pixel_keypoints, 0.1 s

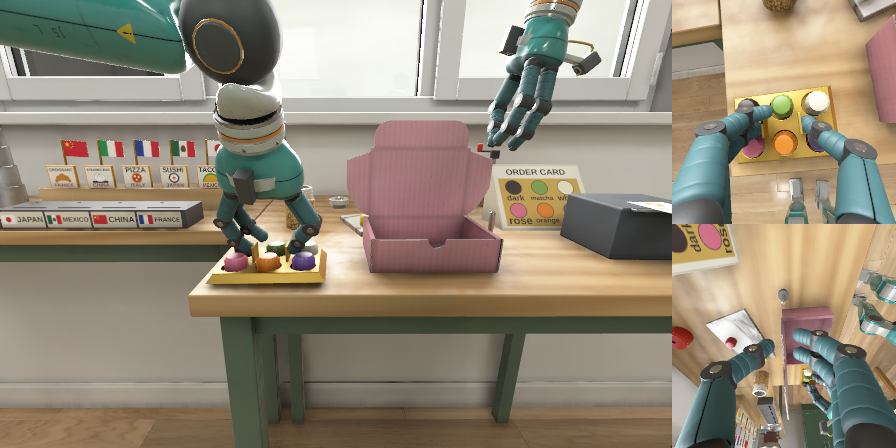R 240 -127 452, -25 93 27, -1 28 -96, 20, tips 0 -19 146, 12 18 147, -12 18 146. L -79 23 398, -2 70 72, 98 14 -12, 35, tips 0 27 145, 12 -20 145, -12 -30 147. Base. Head 8 16. Camera 174, 0 -96 -28

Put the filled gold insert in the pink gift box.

R699234499658368495670368505t500500500i500500500m500499499 L421368476452499483422492479t500492498i500500501m500510498
